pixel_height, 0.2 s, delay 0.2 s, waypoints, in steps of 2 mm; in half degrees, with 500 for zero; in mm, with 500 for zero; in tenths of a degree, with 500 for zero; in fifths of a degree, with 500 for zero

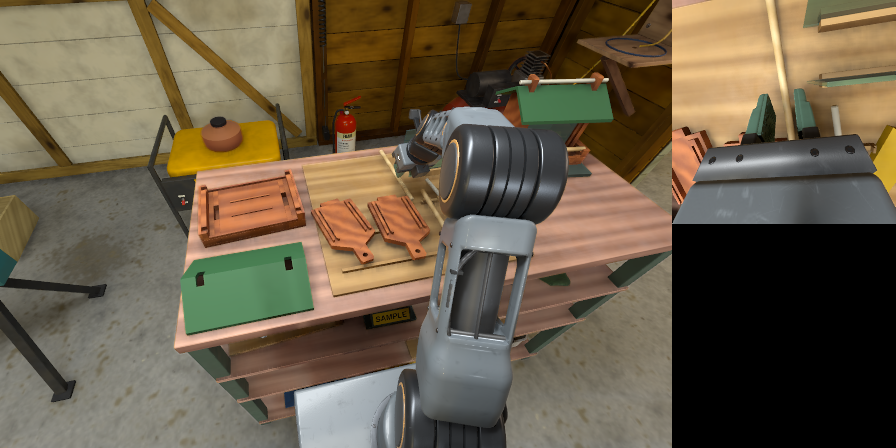R 181 500 647, -14 86 50, 96 0 27, 26. Base. Head -12 48. Camera 1426, 0 74 67, 100 0 0

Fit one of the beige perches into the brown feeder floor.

R404168461500501501500 B500500500
